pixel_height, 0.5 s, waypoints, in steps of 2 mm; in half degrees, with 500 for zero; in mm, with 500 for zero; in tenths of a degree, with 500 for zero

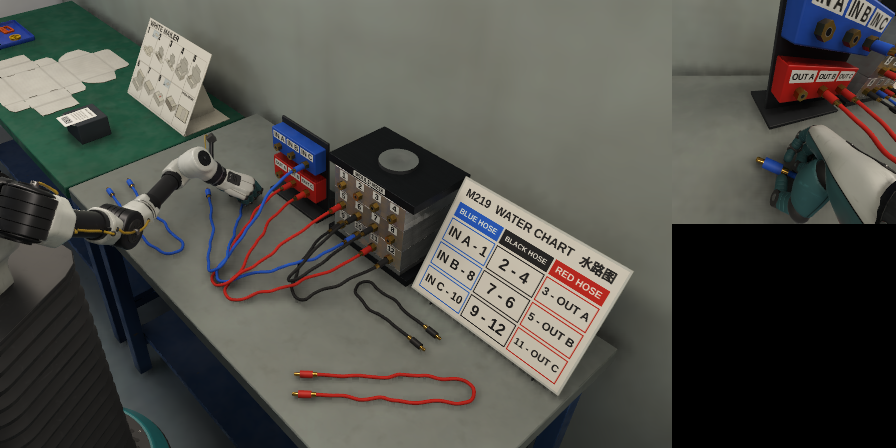R -257 1157 1531, 4 93 37, 100 0 -9, 9, tips 18 30 106, 18 64 107, 6 44 74, -10 40 66, -21 39 60. Base. Camera 2010, 1 64 77, 100 -1 0

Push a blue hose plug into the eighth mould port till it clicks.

R245198423500501500501t500500500i500500500m500500500r500500500l500500500 B500500500
